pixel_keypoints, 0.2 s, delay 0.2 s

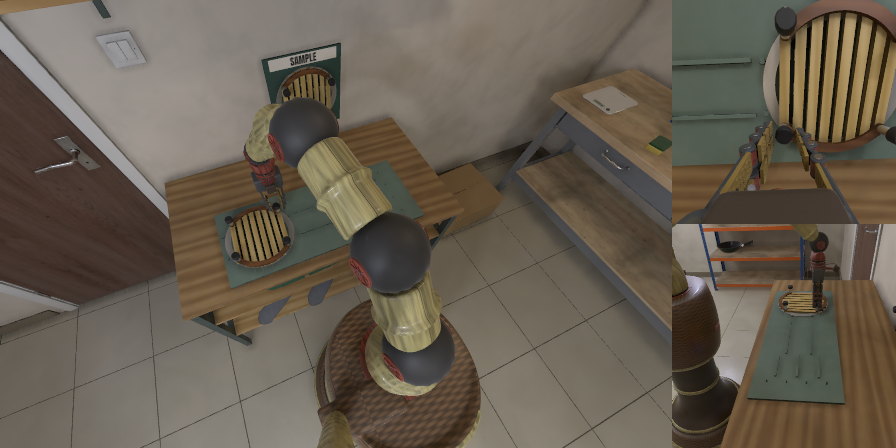R -230 -76 1047, -1 50 87, -92 34 -20, 36. Camera 938, 0 -51 -86

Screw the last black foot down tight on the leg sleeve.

R433440499444466498434471501
